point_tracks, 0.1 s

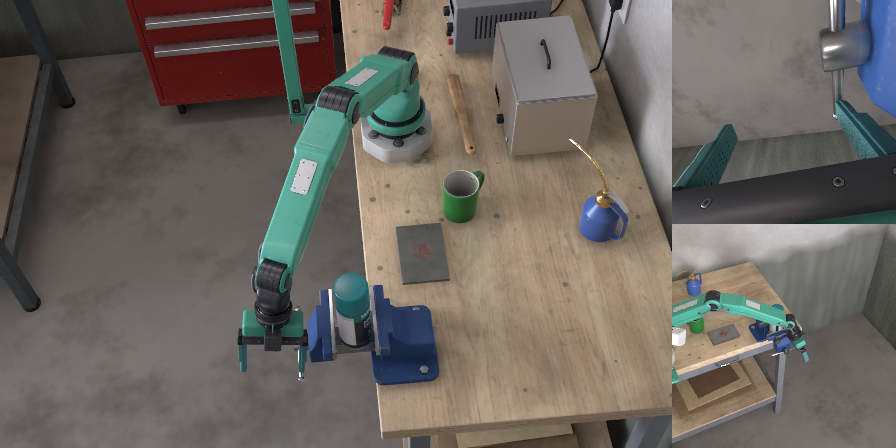R -122 271 1687, -5 81 58, 100 2 6, 100. Camera 1564, -7 -60 -80
0: (272.3, 317.0, 1.618)
1: (240.4, 363.3, 1.684)
2: (302.8, 363.9, 1.691)

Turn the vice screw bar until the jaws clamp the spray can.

0: (271.6, 320.6, 1.627)
1: (241.2, 365.1, 1.698)
2: (303.2, 364.9, 1.704)
